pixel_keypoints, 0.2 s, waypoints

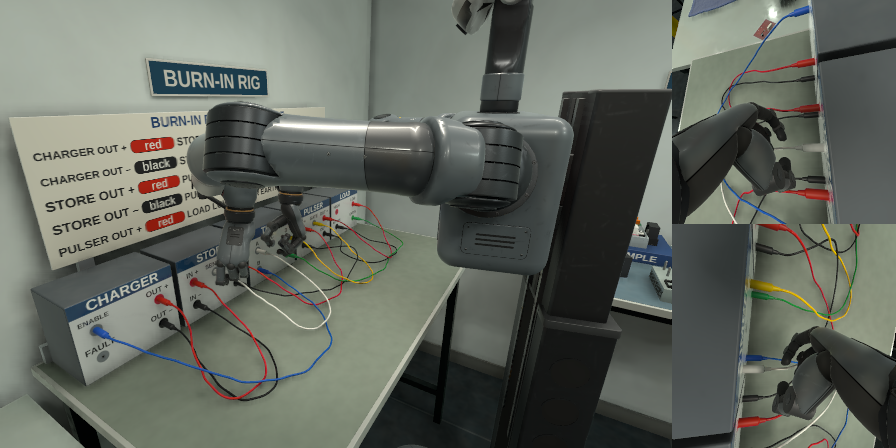R -166 72 950, -61 79 -12, 66 58 48, 13, tips 16 26 107, 26 67 109, 6 43 72, -13 41 63. L -240 112 841, -9 65 75, 4 -75 66, 13, tips 16 -26 107, 26 -68 108, 6 -43 72, -13 -40 65. Base. Camera 495, 0 -94 -33

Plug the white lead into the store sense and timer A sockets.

R471485485438532481449544488t500499500i500500500m500501502r500499503 L398521481406562481403576486t500500500i500501500m500499502r500500500 B500500500
